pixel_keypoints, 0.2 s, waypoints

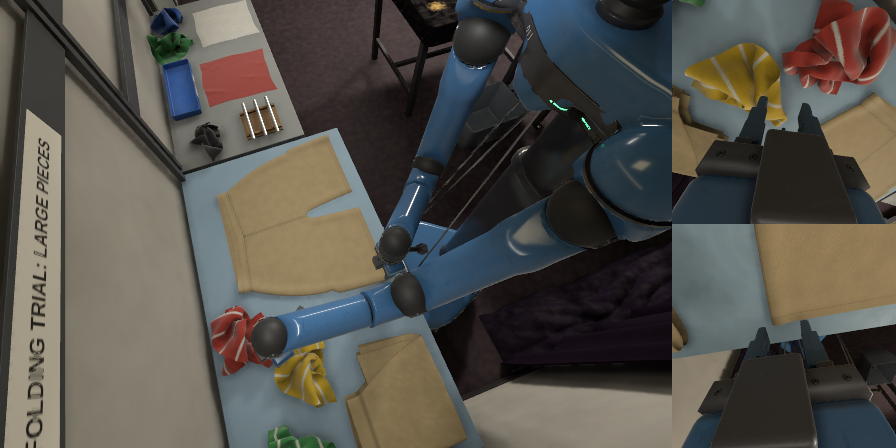R 153 135 978, 3 40 91, -34 -86 39, 46. L -153 327 836, -9 44 89, -62 -72 30, 46. Base. Camera 1826, -4 -41 -91

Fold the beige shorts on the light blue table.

R552547513 L439677515 B500500500
